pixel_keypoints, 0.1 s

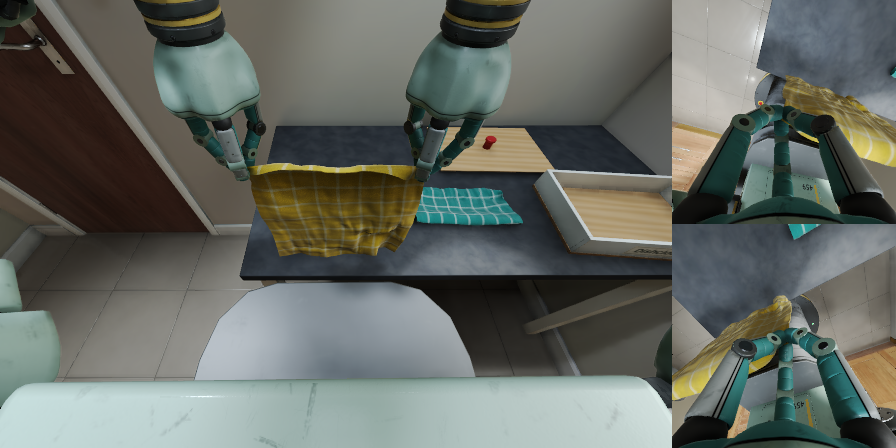R 123 -82 332, 3 55 83, 55 69 -47, 1, tips 0 -4 147, 7 3 148, -10 8 148. L -128 -81 330, -3 55 83, 63 -64 44, 0, tips 0 4 147, 6 -4 148, -7 -8 148. Base. Camera 1280, 0 -58 -81

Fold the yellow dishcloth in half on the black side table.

R604300672571409626584425619t500514491i480489486m520486486 L390301676425409630409426621t500484490i481511486m519515487 B500500500
